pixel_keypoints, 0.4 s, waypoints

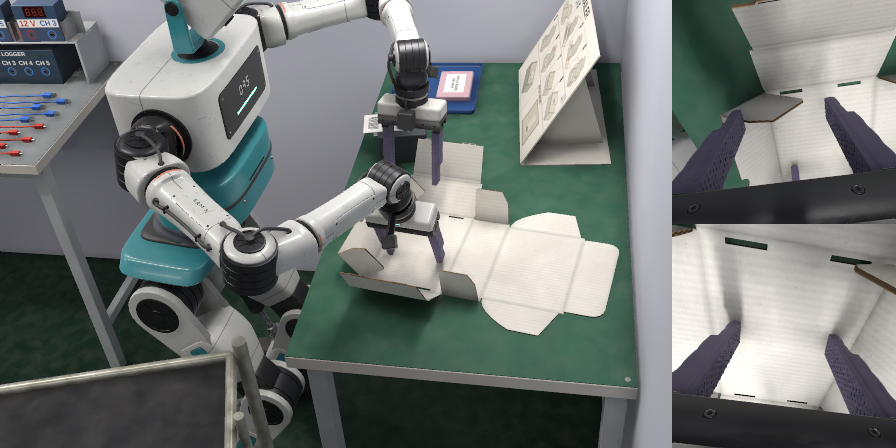R 156 53 1693, 26 49 84, -92 -15 37, 90. L 159 -102 1769, 7 84 54, 92 16 -36, 85. Base. Camera 1118, -12 -78 -61

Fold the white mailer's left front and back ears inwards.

R566500504605552504550538504 L596359494620442494574433493
